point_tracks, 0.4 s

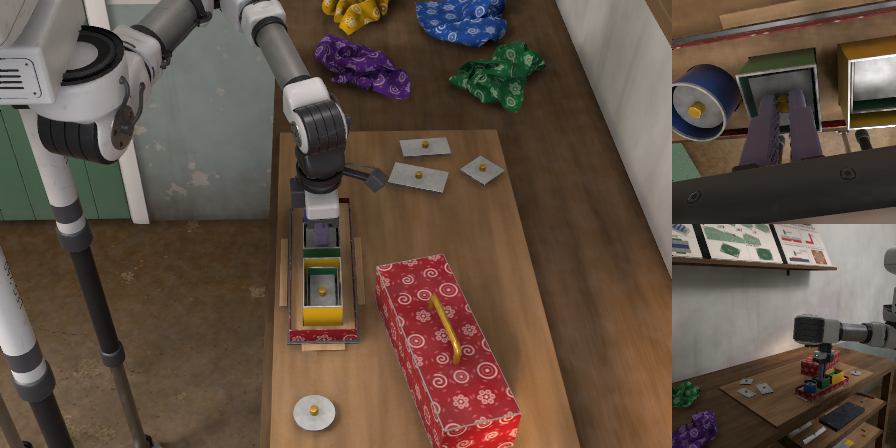R -24 14 1368, 0 66 75, 9 75 -66, 10. Base. Camera 1037, 0 -72 -69
0: (319.2, 178.7, 1.277)
1: (319.3, 224.5, 1.378)
2: (320.8, 238.9, 1.358)
base: (0.000, 0.000, 0.000)

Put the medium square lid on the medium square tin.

0: (319.4, 175.7, 1.290)
1: (319.1, 223.4, 1.389)
2: (321.3, 243.3, 1.357)
